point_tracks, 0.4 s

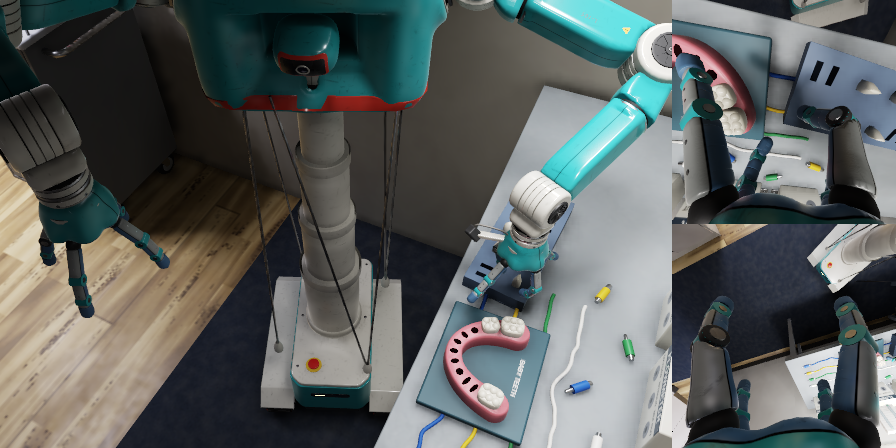R -289 44 740, 3 64 76, 100 2 -6, 126, tips 0 -73 123, 72 0 123, 0 72 123, -72 0 123. L 321 101 1071, 4 65 76, -48 -66 58, 42, tips 0 28 123, 93 0 111, 0 -28 123, -93 0 111. Base. Camera 988, -3 -65 -76
0: (68.0, 192.9, 0.648)
1: (47.9, 257.0, 0.744)
2: (161.5, 259.7, 0.735)
3: (0.000, -0.073, 0.123)
4: (0.072, 0.000, 0.123)
5: (0.000, 0.072, 0.123)
6: (-0.072, 0.000, 0.123)
10: (526.0, 237.0, 0.979)
11: (501.1, 266.7, 1.089)
12: (523.4, 291.2, 1.052)
13: (0.000, 0.028, 0.123)
14: (0.093, 0.000, 0.111)
15: (0.000, -0.028, 0.123)
16: (-0.093, 0.000, 0.111)
base: (0.000, 0.000, 0.000)

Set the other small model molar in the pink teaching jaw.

0: (67.9, 192.8, 0.648)
1: (47.8, 257.0, 0.744)
2: (161.4, 259.7, 0.735)
10: (542.7, 207.9, 1.025)
11: (512.5, 243.3, 1.128)
12: (543.8, 258.0, 1.103)
14: (0.095, 0.000, 0.109)
16: (-0.095, 0.000, 0.109)
